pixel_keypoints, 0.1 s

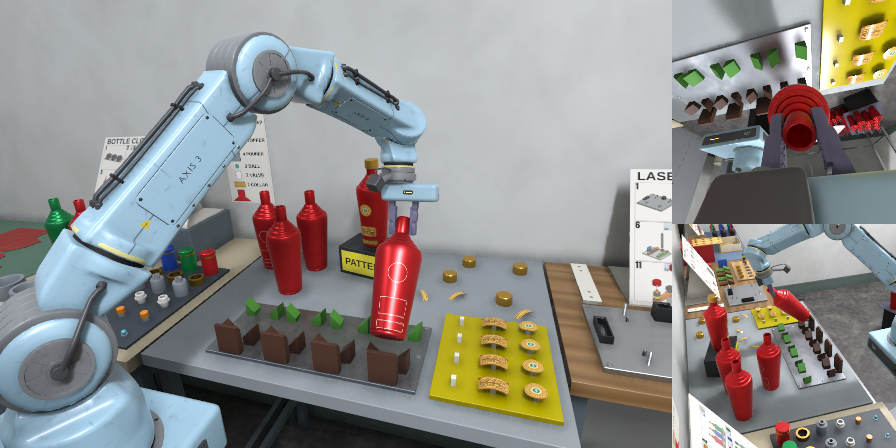R 117 8 786, -2 100 8, 93 5 -36, 27. Base. Camera 500, -8 -94 -34

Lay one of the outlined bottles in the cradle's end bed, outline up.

R561426512554517504563518516 B500500500
